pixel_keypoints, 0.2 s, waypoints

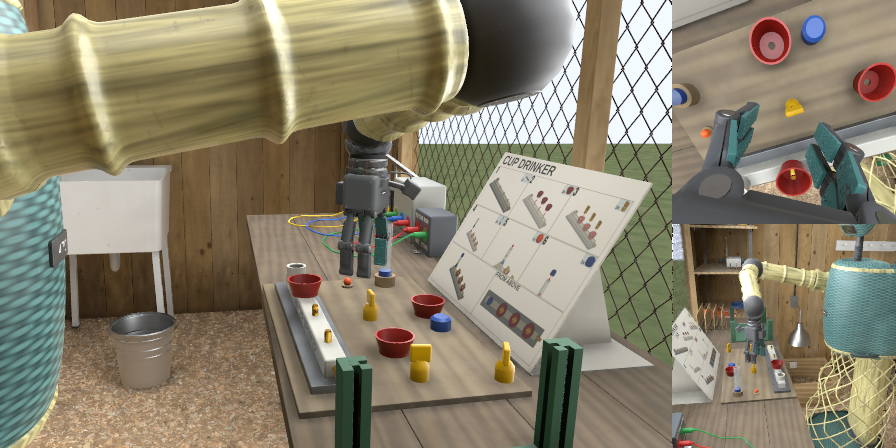R 47 62 987, -3 98 21, -39 19 -90, 71. Base. Camera 374, 1 -98 -21

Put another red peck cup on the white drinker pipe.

R560448504569546500544563507 B500500500
